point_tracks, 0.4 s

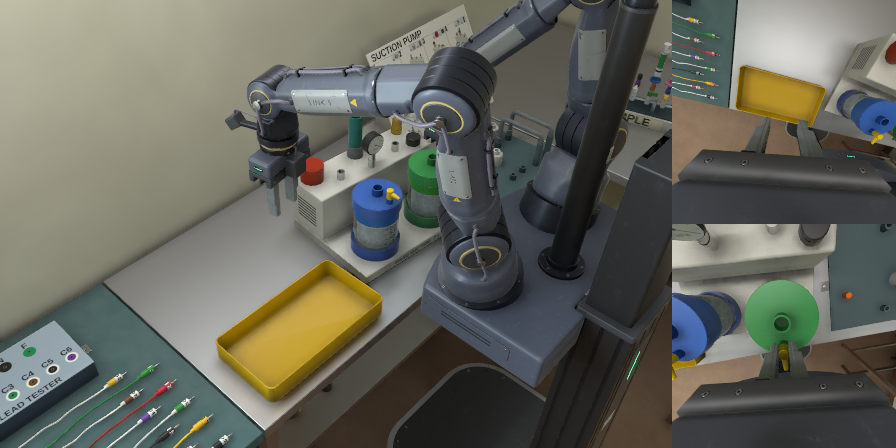R 242 -140 1541, 0 74 67, 77 -43 48, 13. L -95 -41 1244, 1 75 66, 56 -55 62, 39. Base. Camera 1121, 0 -75 -66
0: (450.5, 113.9, 1.460)
1: (439.3, 162.8, 1.533)
2: (449.7, 157.0, 1.548)
10: (277.9, 144.9, 1.165)
11: (291.8, 191.6, 1.262)
12: (271.8, 209.0, 1.226)
base: (0.000, 0.000, 0.000)

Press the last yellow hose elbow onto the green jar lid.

0: (450.0, 113.2, 1.459)
1: (436.4, 163.5, 1.528)
2: (451.6, 155.1, 1.551)
10: (277.9, 145.0, 1.165)
11: (291.8, 191.8, 1.262)
12: (271.9, 209.2, 1.226)
